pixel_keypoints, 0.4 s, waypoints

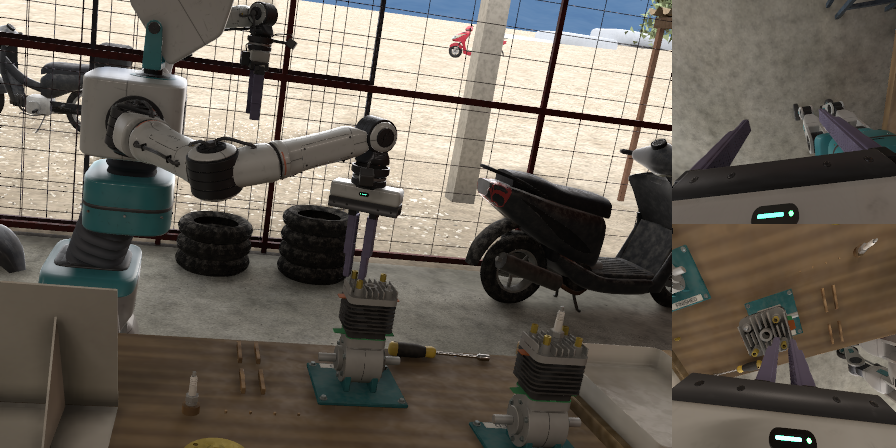R 36 88 1383, -14 96 24, -95 -19 23, 17. L -227 -303 2001, -14 96 24, 18 26 -95, 128. Base. Camera 638, 14 -96 -24

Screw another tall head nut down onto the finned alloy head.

R527475499527567510511568489 L421266500 B500500500
